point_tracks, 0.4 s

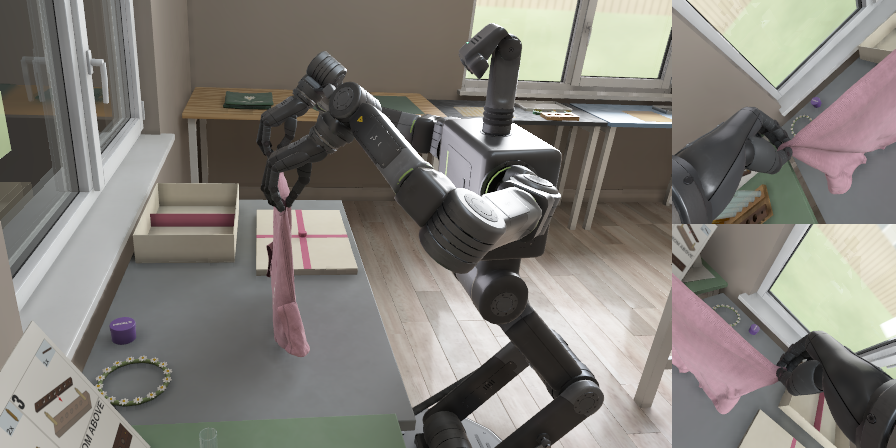R -139 -160 1341, -12 91 39, -94 2 -34, 0, tips 17 48 121, 20 60 126, 4 55 124, -12 52 122, -27 54 109. L -94 -43 1083, -12 90 41, 99 12 2, 0, tips 15 -43 122, 20 -59 125, 4 -58 125, -13 -53 122, -27 -54 109. Base. Camera 812, 5 -91 -41
0: (279.6, 102.6, 1.294)
1: (279.4, 154.1, 1.344)
2: (271.0, 153.9, 1.337)
3: (0.017, 0.048, 0.121)
4: (0.020, 0.060, 0.126)
5: (0.004, 0.055, 0.124)
6: (-0.012, 0.052, 0.122)
7: (-0.027, 0.054, 0.109)
10: (290.8, 138.5, 1.034)
11: (290.4, 200.9, 1.084)
12: (279.7, 199.5, 1.083)
13: (0.015, -0.043, 0.122)
14: (0.020, -0.059, 0.125)
15: (0.004, -0.058, 0.125)
16: (-0.013, -0.053, 0.122)
17: (-0.027, -0.054, 0.109)
base: (0.000, 0.000, 0.000)

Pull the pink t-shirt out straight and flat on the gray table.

0: (301.6, 88.6, 1.289)
1: (301.2, 140.8, 1.339)
2: (292.7, 140.6, 1.332)
3: (0.018, 0.066, 0.112)
4: (0.020, 0.042, 0.119)
5: (0.005, 0.049, 0.121)
6: (-0.013, 0.052, 0.122)
7: (-0.027, 0.055, 0.109)
10: (318.1, 121.5, 1.030)
11: (316.7, 184.9, 1.079)
12: (306.0, 183.6, 1.078)
13: (0.019, -0.066, 0.111)
14: (0.020, -0.043, 0.119)
15: (0.004, -0.050, 0.122)
